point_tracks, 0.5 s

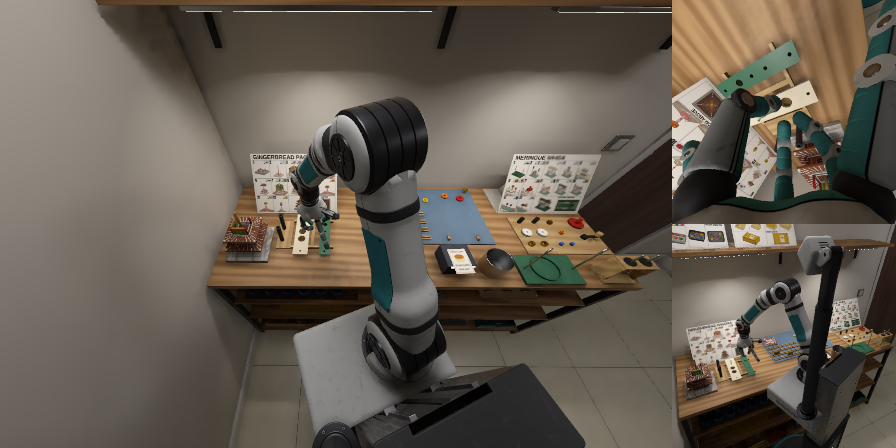R -81 1 876, 4 54 84, -99 12 -3, 21, tips 0 -18 146, 111 -36 131, 11 15 147, -11 15 147, -112 -37 129. Base. Camera 1761, 0 -62 -78
0: (310.2, 204.6, 0.775)
1: (319.4, 222.5, 0.876)
2: (309.0, 223.8, 0.875)
3: (0.000, -0.018, 0.146)
4: (0.111, -0.036, 0.131)
5: (0.011, 0.015, 0.147)
6: (-0.011, 0.015, 0.147)
7: (-0.112, -0.037, 0.129)
base: (0.000, 0.000, 0.000)

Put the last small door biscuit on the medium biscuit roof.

0: (341.2, 206.0, 0.818)
1: (348.5, 225.7, 0.910)
2: (339.3, 222.9, 0.923)
4: (0.113, -0.036, 0.129)
7: (-0.112, -0.036, 0.130)
